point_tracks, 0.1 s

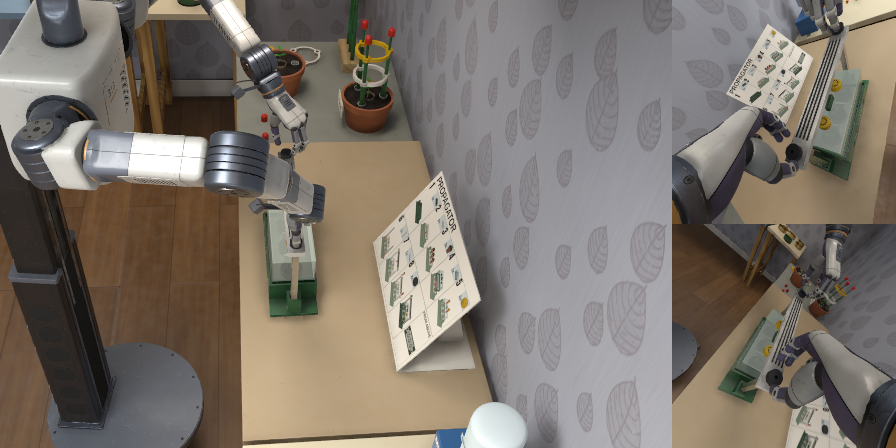R -92 22 1721, -7 70 71, -7 -71 70, 39, tips 15 20 124, 24 74 126, 6 74 125, -10 40 66, -21 39 60. L -126 -201 1939, -7 70 71, -81 -46 37, 39, tips 15 -20 125, 24 -74 126, 6 -74 125, -10 -41 66, -21 -39 60. Camera 2295, 7 -70 -71
0: (296.0, 193.8, 1.636)
1: (294.9, 242.1, 1.700)
2: (293.9, 223.3, 1.742)
3: (0.015, 0.020, 0.124)
4: (0.024, 0.074, 0.126)
5: (0.006, 0.074, 0.125)
6: (-0.010, 0.040, 0.066)
7: (-0.021, 0.039, 0.060)
10: (286.9, 106.3, 1.854)
11: (276.6, 139.6, 1.950)
12: (294.7, 149.3, 1.928)
13: (0.015, -0.020, 0.125)
14: (0.024, -0.074, 0.126)
15: (0.006, -0.074, 0.125)
16: (-0.010, -0.041, 0.066)
17: (-0.021, -0.039, 0.060)

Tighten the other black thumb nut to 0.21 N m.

0: (296.1, 193.7, 1.636)
1: (297.7, 241.6, 1.701)
2: (290.9, 223.3, 1.740)
3: (0.015, 0.019, 0.124)
6: (-0.010, 0.040, 0.065)
7: (-0.021, 0.039, 0.059)
10: (286.8, 106.3, 1.854)
11: (274.9, 140.8, 1.946)
12: (295.9, 147.9, 1.932)
14: (0.024, -0.075, 0.126)
